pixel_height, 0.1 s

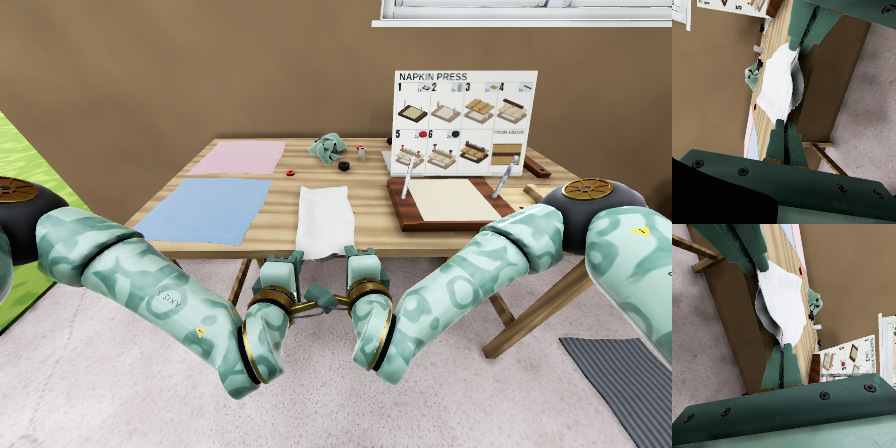R 29 356 314, -15 27 95, 0 -96 28, 2. L -78 358 301, 12 28 95, 1 96 -28, 3. Base. Head -3 41. Camera 362, 0 66 75, 100 0 0

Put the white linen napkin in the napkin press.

R349253003499500500498 L297257004500500500497 B500500500
